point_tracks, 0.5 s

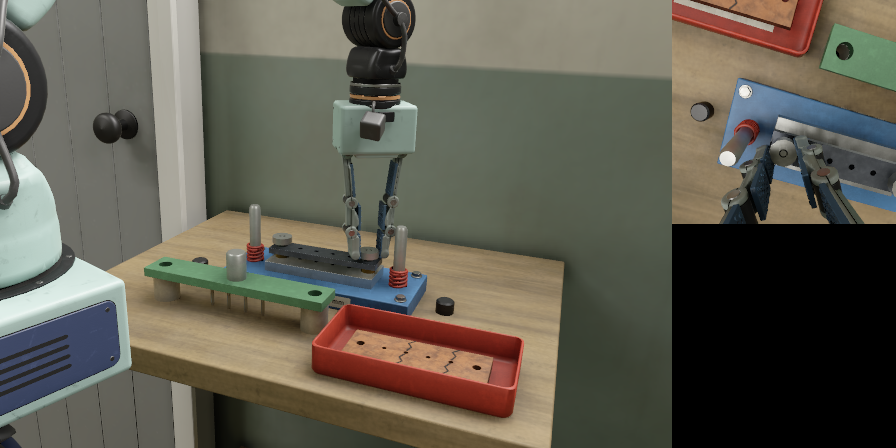R 44 23 805, -2 95 31, -98 3 -18, 25. Base. Camera 355, 3 -95 -31
0: (371.6, 151.2, 0.768)
1: (384.1, 239.4, 0.810)
2: (351.2, 240.7, 0.801)
base: (0.000, 0.000, 0.000)

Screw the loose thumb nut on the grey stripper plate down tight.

0: (371.5, 152.0, 0.768)
1: (389.0, 240.2, 0.810)
2: (346.1, 241.5, 0.801)
